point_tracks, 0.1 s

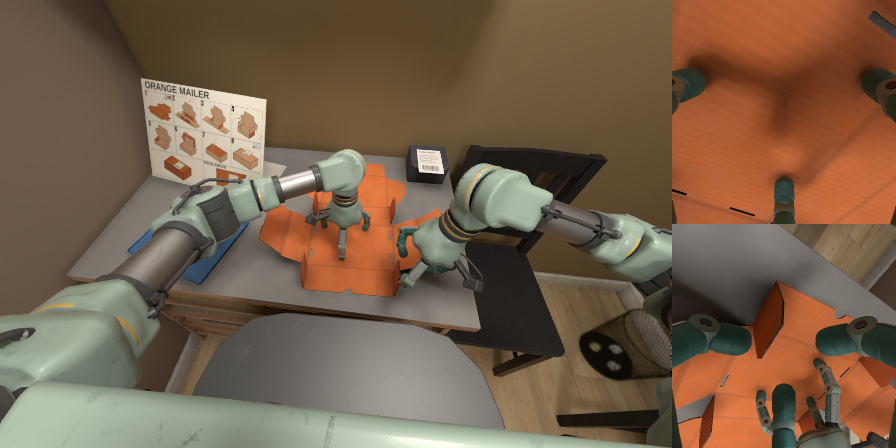R 157 96 557, -28 58 77, -96 -24 -17, 48, tips 0 -32 133, 27 16 133, -28 16 132. L 22 33 733, 1 62 79, -82 -45 36, 118, tips 0 67 147, 58 -33 146, -58 -33 146. Base. Head 5 52. Camera 615, 0 -62 -79
0: (442.1, 237.6, 0.465)
1: (423.3, 271.2, 0.562)
2: (394.2, 264.5, 0.551)
3: (0.000, -0.032, 0.133)
4: (0.027, 0.016, 0.133)
5: (-0.028, 0.016, 0.132)
10: (343.7, 206.1, 0.639)
11: (323.1, 223.6, 0.758)
12: (363.8, 246.6, 0.709)
13: (0.000, 0.067, 0.147)
14: (0.058, -0.033, 0.146)
15: (-0.058, -0.033, 0.146)
base: (0.000, 0.000, 0.000)
head: (0.088, 0.908)

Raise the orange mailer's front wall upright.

0: (418.1, 261.8, 0.469)
1: (405.5, 292.7, 0.564)
2: (375.5, 286.8, 0.554)
4: (0.028, 0.016, 0.133)
10: (342.9, 210.3, 0.649)
11: (325.0, 228.1, 0.766)
12: (360.7, 248.3, 0.722)
13: (0.000, 0.066, 0.147)
14: (0.051, -0.035, 0.148)
15: (-0.056, -0.031, 0.147)
head: (0.090, 0.907)
